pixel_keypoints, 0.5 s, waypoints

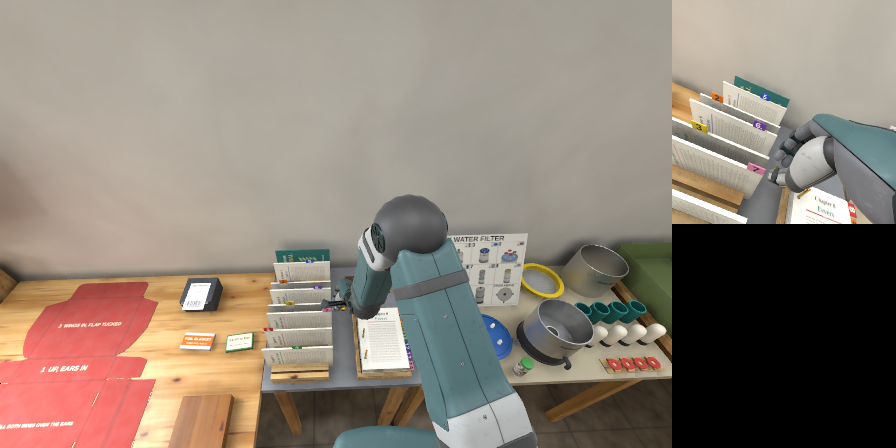R 0 250 928, -32 68 66, 10 -67 73, 13, tips 15 33 125, 21 61 125, 4 61 126. Base. Camera 1028, 0 -72 -70

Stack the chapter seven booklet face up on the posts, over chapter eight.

R503586509493628506493609512t500500500i500500500m500500500 B500500500
